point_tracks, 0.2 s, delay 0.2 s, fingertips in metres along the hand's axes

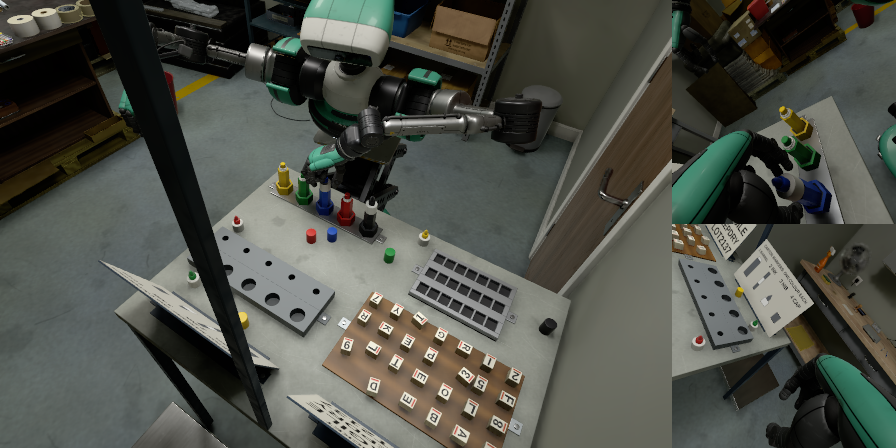R -427 -212 944, -3 67 74, 0 74 -67, 17, tips 15 24 124, 15 69 125, 6 43 74, -10 40 66, -22 39 60. L -28 -106 994, -2 67 75, 96 23 -18, 36, tips 15 -21 124, 24 -72 125, 6 -73 126, -10 -40 66, -22 -39 59. Base. Camera 1639, 3 -67 -75
0: (140.4, 89.0, 0.855)
1: (159.6, 130.5, 0.956)
2: (155.0, 139.6, 0.932)
3 thumb: (0.015, 0.024, 0.124)
4 index: (0.015, 0.069, 0.125)
5 middle: (0.006, 0.043, 0.074)
6 ring: (-0.010, 0.040, 0.066)
7 little: (-0.022, 0.039, 0.060)
10: (324.2, 142.4, 0.905)
11: (334.8, 183.6, 0.989)
12: (313.6, 178.9, 0.999)
13 thumb: (0.015, -0.021, 0.124)
14 index: (0.024, -0.072, 0.125)
15 middle: (0.006, -0.073, 0.126)
16 ring: (-0.010, -0.040, 0.066)
17 little: (-0.022, -0.039, 0.059)
base: (0.000, 0.000, 0.000)

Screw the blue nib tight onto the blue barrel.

0: (140.4, 89.0, 0.855)
1: (159.6, 130.5, 0.956)
2: (154.9, 139.6, 0.932)
5 middle: (0.006, 0.044, 0.075)
6 ring: (-0.010, 0.040, 0.065)
7 little: (-0.021, 0.039, 0.060)
10: (324.2, 141.9, 0.906)
11: (333.9, 177.6, 1.004)
12: (313.8, 184.0, 0.986)
13 thumb: (0.015, -0.020, 0.124)
15 middle: (0.006, -0.073, 0.125)
17 little: (-0.021, -0.039, 0.059)
